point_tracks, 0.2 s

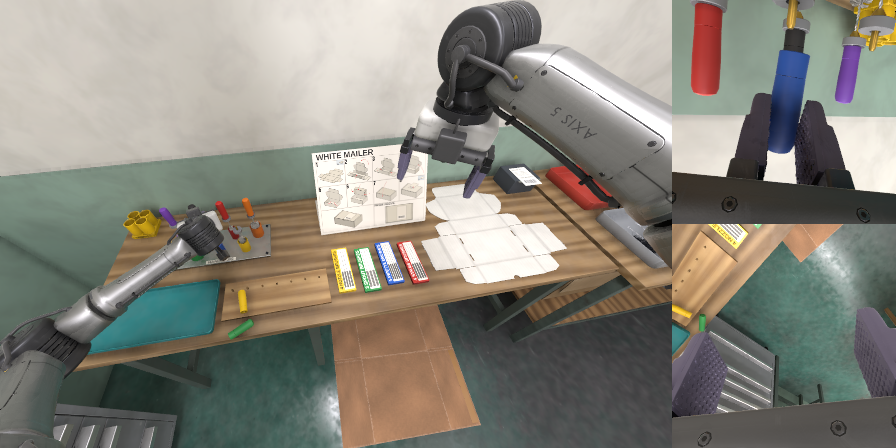R 161 -77 393, 0 65 76, 91 32 -27, 94. L -401 -12 718, -50 -22 84, -83 40 -39, 21. Camera 741, 0 -65 -76
0: (465.0, 98.0, 0.302)
1: (400.1, 166.1, 0.409)
2: (472.2, 185.1, 0.378)
10: (200.1, 228.8, 0.618)
11: (191.4, 221.6, 0.710)
12: (206.0, 216.2, 0.726)

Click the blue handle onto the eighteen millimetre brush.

0: (464.9, 98.0, 0.302)
1: (400.0, 166.0, 0.409)
2: (472.1, 185.1, 0.378)
10: (201.5, 230.6, 0.623)
11: (194.7, 221.7, 0.717)
12: (205.5, 217.2, 0.729)
